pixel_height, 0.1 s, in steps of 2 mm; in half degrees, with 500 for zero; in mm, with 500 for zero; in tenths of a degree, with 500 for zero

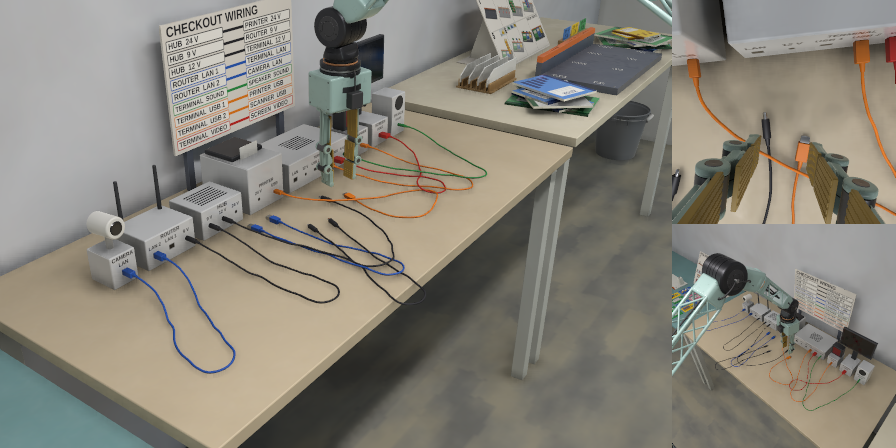R 2 692 1568, -2 100 0, 77 1 64, 54. Base. Camera 1567, 0 47 88, 100 1 0

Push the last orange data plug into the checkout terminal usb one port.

R351169437499507498500 B500500500
